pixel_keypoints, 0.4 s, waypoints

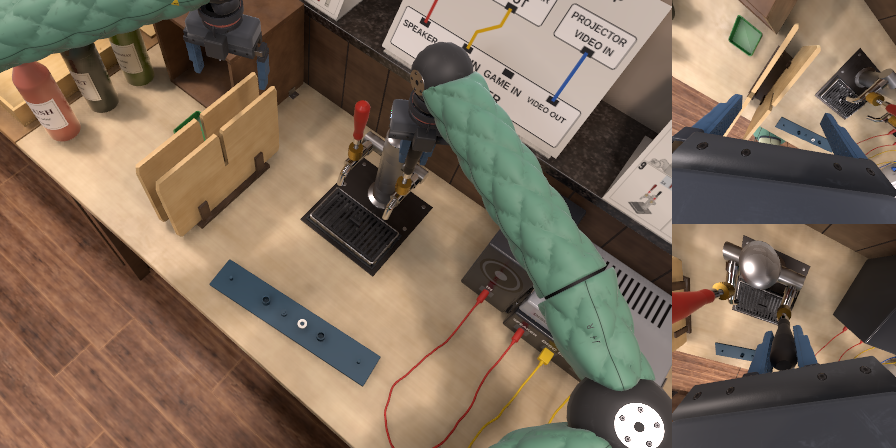R 138 -121 949, -7 45 89, 99 12 1, 26. L -187 -268 946, -6 45 89, 96 27 -7, 110. Base. Camera 1073, 6 -45 -89

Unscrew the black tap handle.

R590334500560395500591401500 L386194500 B500500500
